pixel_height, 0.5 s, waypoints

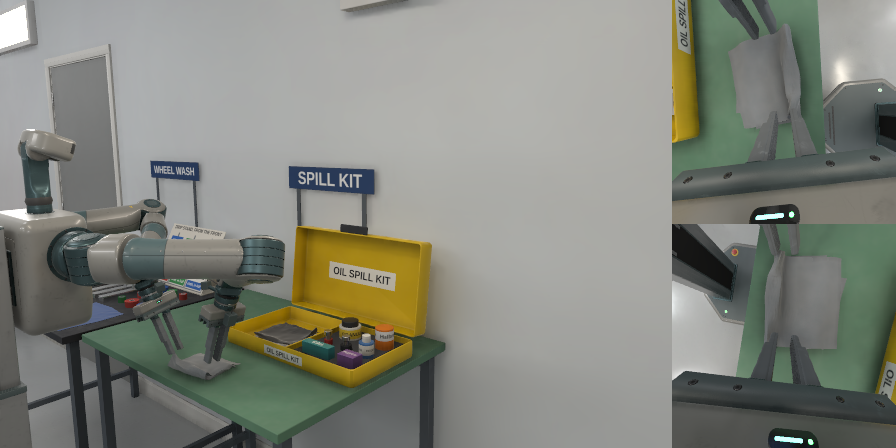R -369 637 1540, -27 96 8, 63 12 77, 22. L -503 640 1621, 36 93 -8, -59 16 -79, 21. Base. Camera 697, 0 16 99, 100 1 0

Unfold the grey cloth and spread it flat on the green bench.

R230351051507492494505 L196340051497496541505 B500500500
